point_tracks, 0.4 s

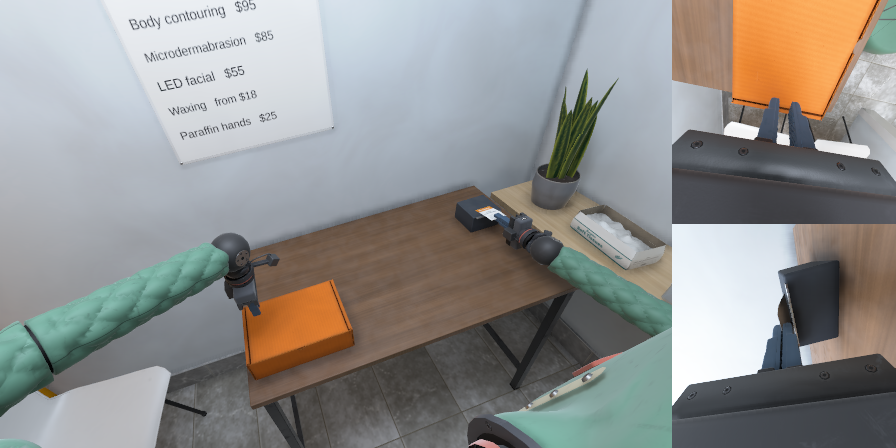R 574 -23 1124, -29 -50 82, 15 82 55, 0. L -213 222 841, 11 76 64, 29 59 -76, 14. Base. Camera 856, -12 -76 -64
0: (523.4, 234.3, 1.026)
1: (497.6, 214.0, 1.119)
2: (496.9, 218.8, 1.130)
10: (240.8, 277.2, 0.765)
11: (255.1, 312.1, 0.828)
12: (253.8, 301.9, 0.854)
base: (0.000, 0.000, 0.000)

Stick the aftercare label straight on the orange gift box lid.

0: (526.1, 234.8, 1.015)
1: (499.9, 214.1, 1.107)
2: (499.0, 219.3, 1.120)
10: (240.7, 277.2, 0.765)
11: (255.1, 312.1, 0.829)
12: (253.8, 302.0, 0.854)
